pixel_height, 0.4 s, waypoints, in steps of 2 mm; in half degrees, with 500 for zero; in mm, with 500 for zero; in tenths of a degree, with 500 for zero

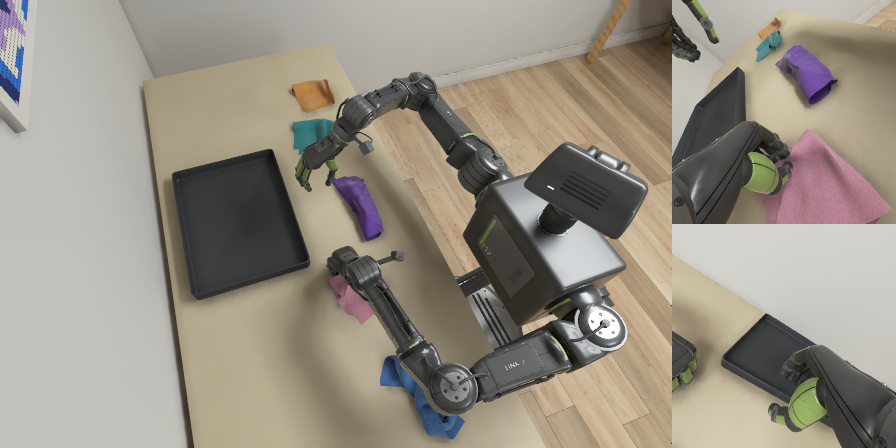R -43 876 663, -5 99 -17, -94 -10 -32, 40, tips 15 19 124, 21 74 125, 4 74 125, -13 75 122, -27 77 109. L 42 1041 479, 2 100 -4, 40 -5 -91, 0, tips 17 -45 121, 21 -60 125, 4 -59 124, -13 -56 122, -28 -58 109. Base. Camera 1835, 0 85 52, 100 0 0

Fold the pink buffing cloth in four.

R318184479496500498499t500500500i500500500m500500500r500500500l500500499 L349271401500500500500t500493497i499509497m500504499r500500500l500500500 B500500500
